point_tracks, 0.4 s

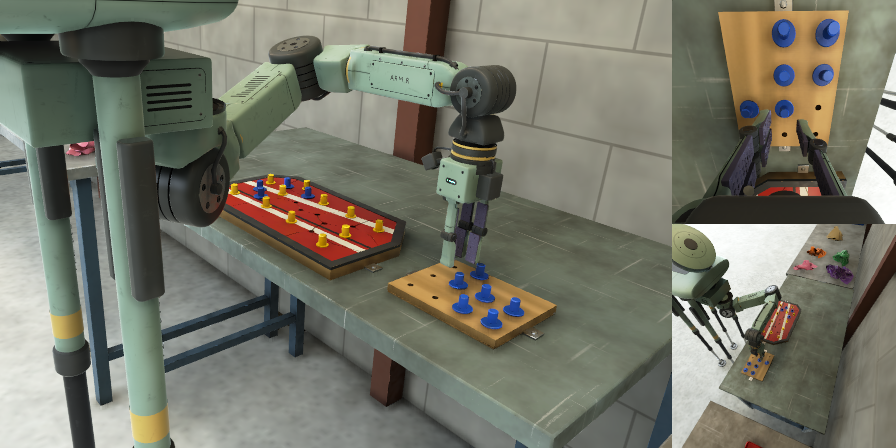R 188 42 921, -7 92 38, -76 20 -62, 32. Base. Camera 446, 6 -93 -37
0: (468.5, 176.1, 0.875)
1: (467.3, 246.4, 0.937)
2: (445.8, 254.2, 0.905)
base: (0.000, 0.000, 0.000)

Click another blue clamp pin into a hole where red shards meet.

0: (472.7, 181.6, 0.870)
1: (471.7, 252.2, 0.931)
2: (450.2, 260.3, 0.898)
